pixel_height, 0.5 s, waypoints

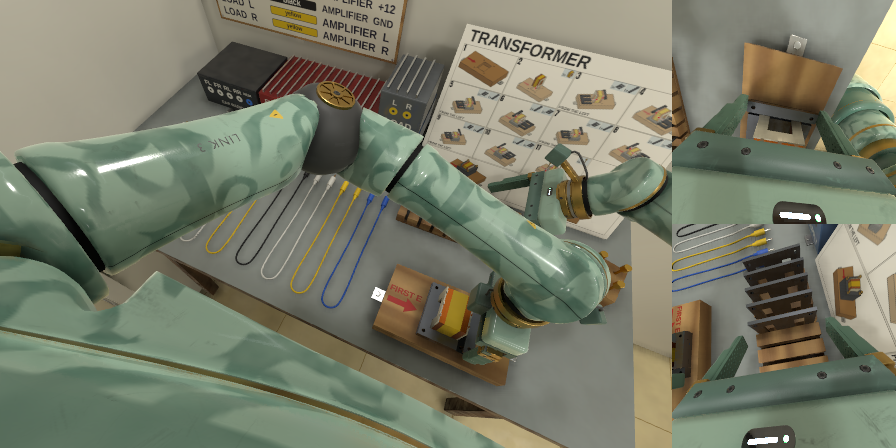R 298 507 330, -64 71 30, 42 0 91, 110. L 230 517 114, 0 100 -1, -42 -1 -91, 95. Base. Head 25 60. Camera 576, 0 86 51, 100 0 0

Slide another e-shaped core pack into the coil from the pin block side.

R485210061 L475324057500500500490 B500500500 E501500
